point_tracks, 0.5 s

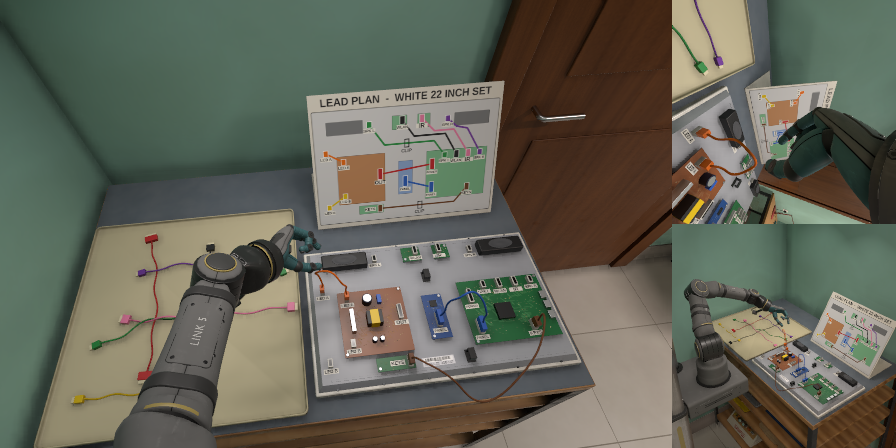R -35 55 690, 72 33 61, -7 -84 54, 16, tips 13 19 104, 13 59 105, 5 36 63. Base. Camera 1601, 0 -59 -81
0: (257.0, 232.9, 0.617)
1: (315.4, 263.6, 0.680)
2: (314.5, 245.7, 0.699)
3: (0.013, 0.019, 0.104)
4: (0.013, 0.059, 0.105)
5: (0.005, 0.036, 0.063)
base: (0.000, 0.000, 0.000)

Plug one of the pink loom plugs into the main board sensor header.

0: (228.2, 277.1, 0.692)
1: (284.6, 301.3, 0.750)
2: (284.6, 284.5, 0.770)
